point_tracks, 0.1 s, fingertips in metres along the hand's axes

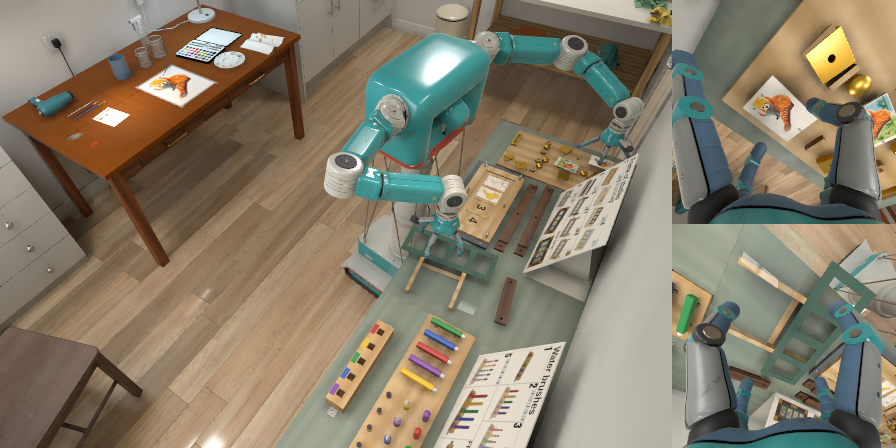R 312 53 1355, 3 64 76, 68 -57 45, 118, tips 0 -66 123, 67 0 123, 0 66 123, -66 0 123. L 1013 -258 1721, 4 64 77, -56 65 -51, 65, tips 0 40 123, 96 0 109, 0 -39 123, -92 0 113. Base. Camera 1246, -4 -64 -77
0: (445.5, 214.3, 1.263)
1: (425.6, 254.7, 1.324)
2: (452.3, 227.4, 1.387)
3 thumb: (0.000, -0.066, 0.123)
4 index: (0.067, 0.000, 0.123)
5 middle: (0.000, 0.066, 0.123)
6 ring: (-0.066, 0.000, 0.123)
10: (615.6, 129.9, 1.628)
11: (598.9, 161.6, 1.699)
12: (604.7, 148.6, 1.742)
13 thumb: (0.000, 0.040, 0.123)
14 index: (0.096, 0.000, 0.109)
15 middle: (0.000, -0.039, 0.123)
16 ring: (-0.092, 0.000, 0.113)
base: (0.000, 0.000, 0.000)

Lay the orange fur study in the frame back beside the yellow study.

0: (445.4, 214.3, 1.263)
1: (425.5, 254.7, 1.324)
2: (452.2, 227.4, 1.387)
3 thumb: (0.000, -0.066, 0.124)
4 index: (0.066, 0.000, 0.123)
10: (613.4, 133.7, 1.641)
11: (597.0, 165.1, 1.711)
12: (602.8, 152.0, 1.755)
15 middle: (0.000, -0.040, 0.123)
16 ring: (-0.095, 0.000, 0.109)
